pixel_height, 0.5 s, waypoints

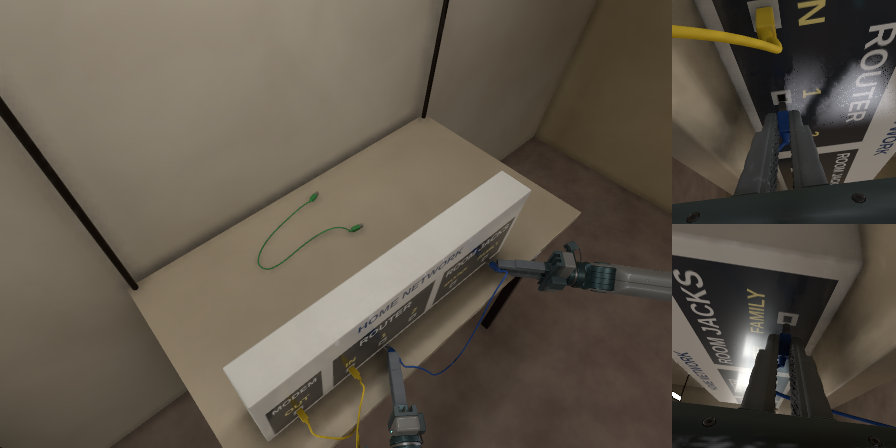R 440 946 612, -99 0 14, 0 100 0, 12. L 130 947 359, -6 0 100, 0 -100 0, 12. Base. Camera 997, 0 78 63, 100 0 0

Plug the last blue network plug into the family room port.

R499265051500500500488 L392357050500500500488 B500500500
